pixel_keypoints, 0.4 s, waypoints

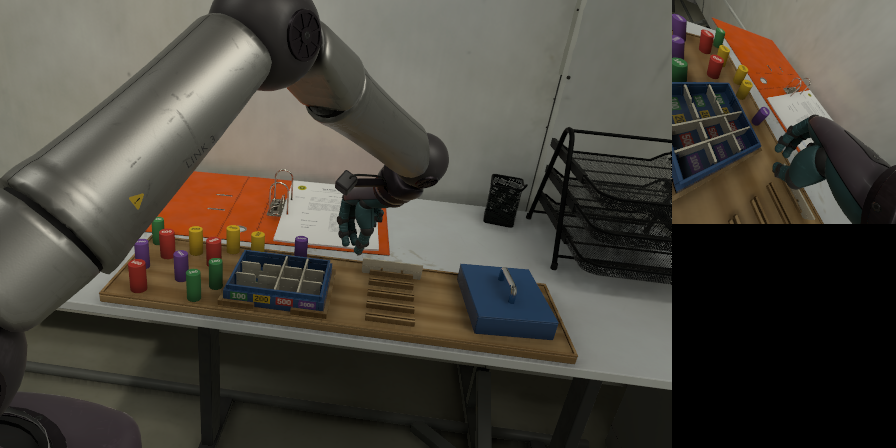R 32 33 955, -11 86 50, -44 -49 75, 13, tips 15 33 124, 24 61 125, 7 61 125, -10 40 66, -22 39 59. Base. Camera 538, 8 -89 -44

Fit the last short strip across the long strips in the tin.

R566437530557535525556518533t500500500i500500500m500501500r500500500l500500500 B500500500
